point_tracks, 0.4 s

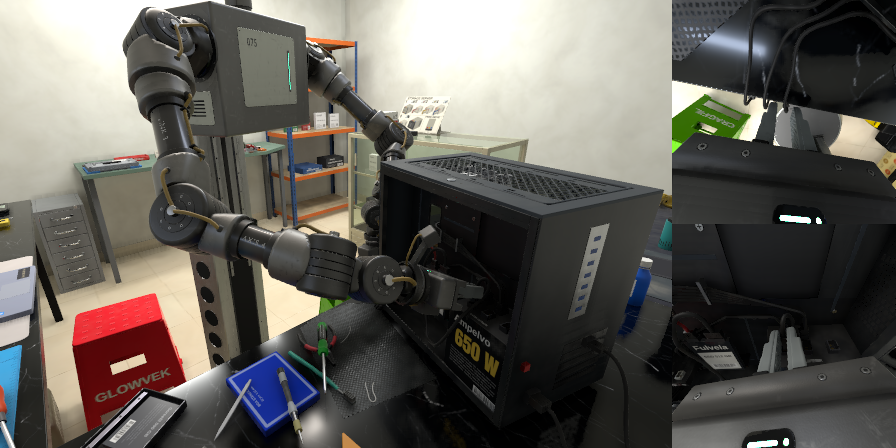R 241 118 616, 90 16 42, 40 10 -91, 10. L 129 172 1060, 9 96 28, -77 24 -59, 20. Base. Camera 1321, -2 -93 -36
0: (417.0, 283.4, 0.566)
1: (464.6, 287.1, 0.629)
2: (477.4, 291.8, 0.602)
10: (375.1, 242.4, 1.026)
11: (372.6, 281.5, 1.048)
12: (381.7, 277.1, 1.072)
base: (0.000, 0.000, 0.000)

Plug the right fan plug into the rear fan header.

0: (416.8, 283.3, 0.572)
1: (466.1, 287.8, 0.630)
2: (474.5, 290.9, 0.612)
10: (375.1, 242.3, 1.026)
11: (372.6, 281.5, 1.048)
12: (381.7, 277.0, 1.071)
